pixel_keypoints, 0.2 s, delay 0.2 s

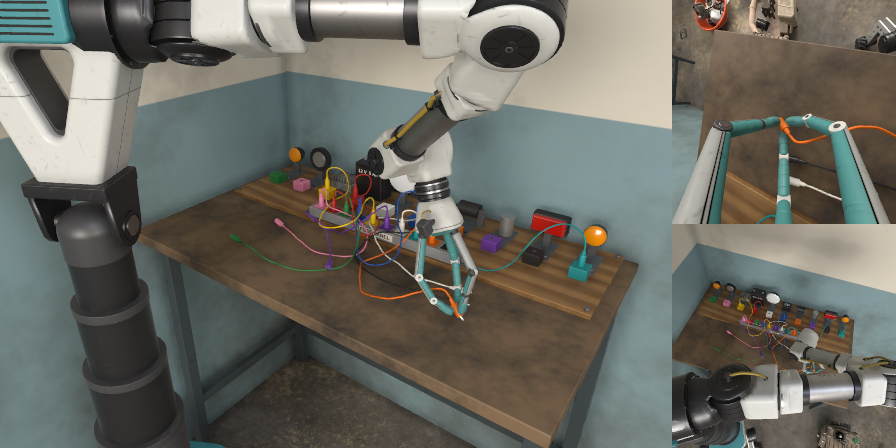R 215 150 938, 22 96 16, -54 -1 84, 9, tips 0 -13 198, 9 4 199, -9 5 199. Base. Camera 608, -1 -89 -46

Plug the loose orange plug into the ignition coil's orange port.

R605520496621616500614614492t500510496i485493494m514492494 B500500500
